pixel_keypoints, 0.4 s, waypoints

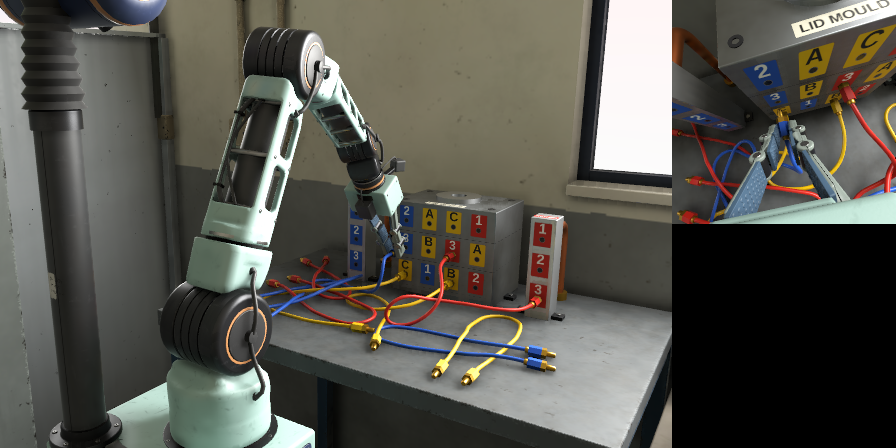R 122 48 1370, 30 72 63, 83 13 -55, 17. Base. Camera 474, 0 -97 -23

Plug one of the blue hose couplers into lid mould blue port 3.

R543470504553529500561531507 B500500500
